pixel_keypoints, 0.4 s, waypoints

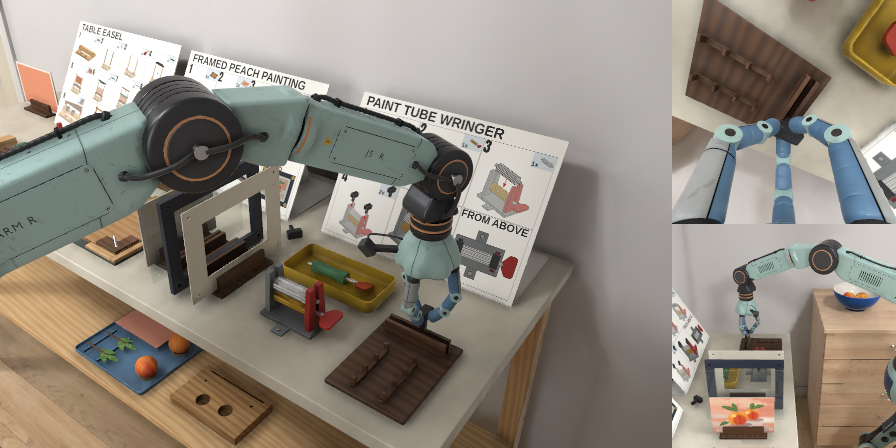R 134 138 969, 0 86 51, 59 -41 69, 13, tips 0 -13 145, 13 7 146, -14 7 145. Base. Camera 697, 0 -85 -52

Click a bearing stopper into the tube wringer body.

R499461495491571495507553500t500525483i467481473m533483474 B500500500
